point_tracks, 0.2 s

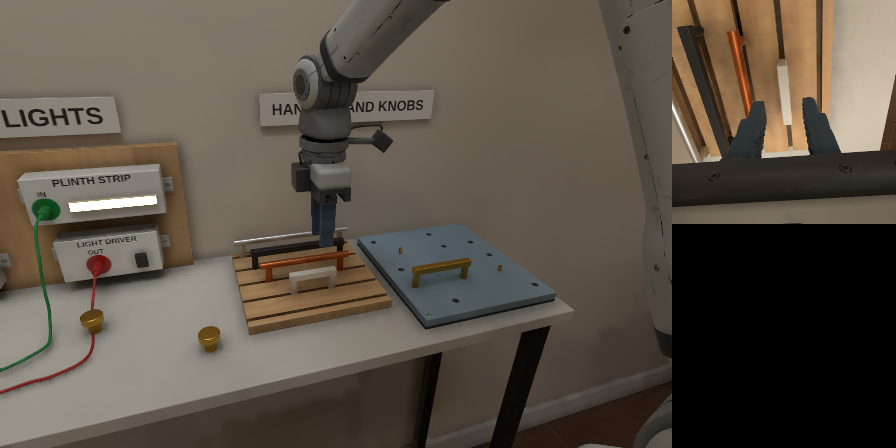R -21 14 643, -3 90 43, 32 42 -85, 32. Camera 412, 3 -90 -43
0: (322.8, 157.7, 0.592)
1: (316.7, 225.2, 0.666)
2: (326.4, 239.7, 0.621)

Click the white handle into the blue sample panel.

0: (316.4, 177.7, 0.602)
1: (311.2, 242.1, 0.675)
2: (320.4, 257.6, 0.631)
